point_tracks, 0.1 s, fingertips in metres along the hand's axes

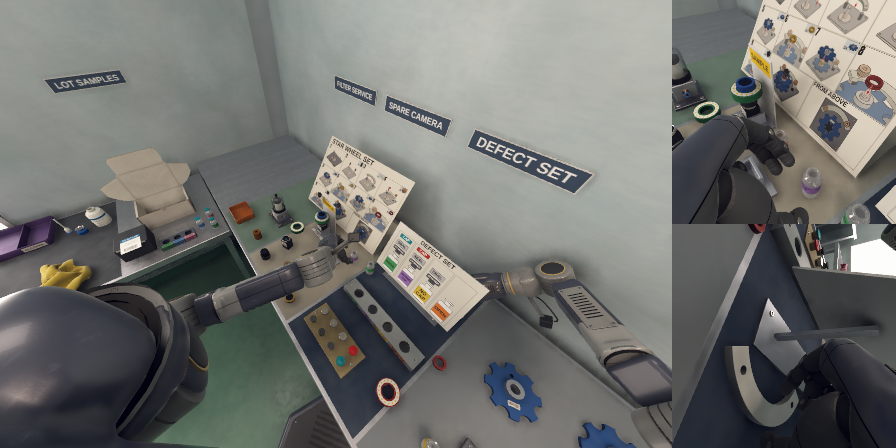R 382 208 705, -18 18 97, -95 24 -22, 23, tips 15 20 124, 15 73 125, 6 43 74, -10 40 66, -21 39 60. L 33 94 709, 52 41 74, 37 68 -64, 39, tips 15 -20 124, 24 -74 125, 6 -74 125, -10 -40 66, -21 -39 60. Base. Camera 1576, 0 -68 -73
0: (488.7, 294.1, 0.589)
1: (462.0, 287.0, 0.710)
2: (450.7, 291.2, 0.700)
3 thumb: (0.015, 0.020, 0.124)
4 index: (0.015, 0.073, 0.125)
5 middle: (0.006, 0.043, 0.074)
6 ring: (-0.010, 0.040, 0.066)
7 little: (-0.021, 0.039, 0.060)
10: (324.0, 239.0, 0.620)
11: (349.1, 260.0, 0.690)
12: (341.7, 245.7, 0.728)
13 thumb: (0.015, -0.020, 0.124)
14 index: (0.024, -0.074, 0.125)
15 middle: (0.006, -0.074, 0.125)
16 ring: (-0.010, -0.040, 0.066)
17 little: (-0.021, -0.039, 0.060)
base: (0.000, 0.000, 0.000)

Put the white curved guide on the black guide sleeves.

0: (488.3, 294.4, 0.590)
1: (461.8, 287.3, 0.711)
2: (450.5, 291.4, 0.701)
5 middle: (0.006, 0.043, 0.073)
10: (324.0, 239.1, 0.619)
11: (349.1, 260.1, 0.690)
12: (341.7, 245.8, 0.728)
